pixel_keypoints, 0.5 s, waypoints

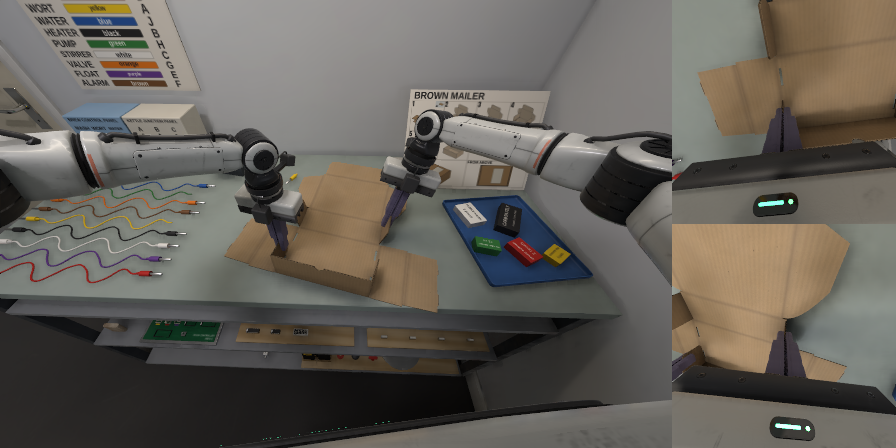R 140 -6 633, -24 75 62, 95 31 -1, 2. L -136 50 583, 0 67 74, 96 20 -18, 2. Base. Head -6 48. Camera 516, 0 -67 -74

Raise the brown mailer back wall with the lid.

R565446447546495480551497480 L436478500449529501443527499 B500500500
